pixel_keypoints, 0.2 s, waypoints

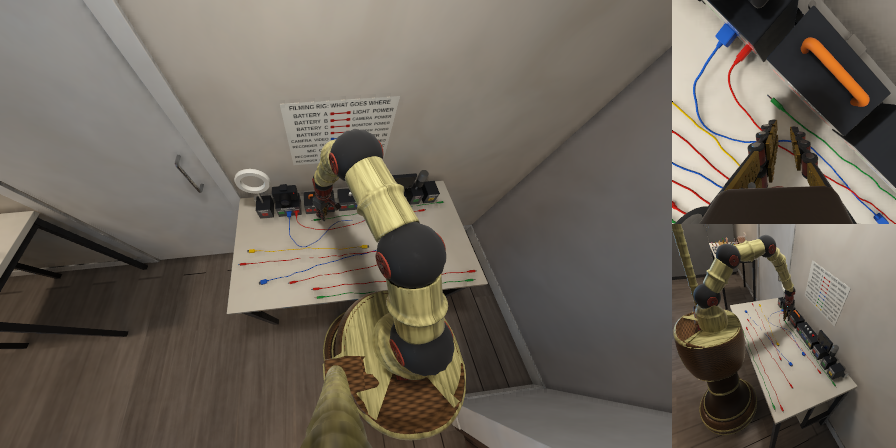R -63 -48 1124, -5 44 89, 61 -70 38, 20. Base. Head -6 61. Camera 1051, 0 -48 -88

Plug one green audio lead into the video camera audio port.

R486465500484489498488480500 B500500500
